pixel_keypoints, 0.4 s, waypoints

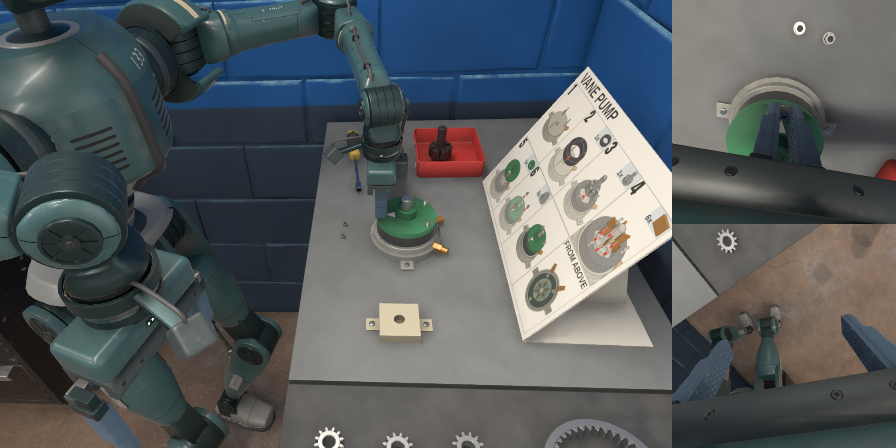R -158 147 441, 6 75 66, -37 63 -69, 110. L 84 -29 876, 5 75 65, 8 -66 75, 10. Base. Camera 636, -6 -75 -66

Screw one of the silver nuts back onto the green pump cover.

R288608500 L544394501544471496543480505 B500500500
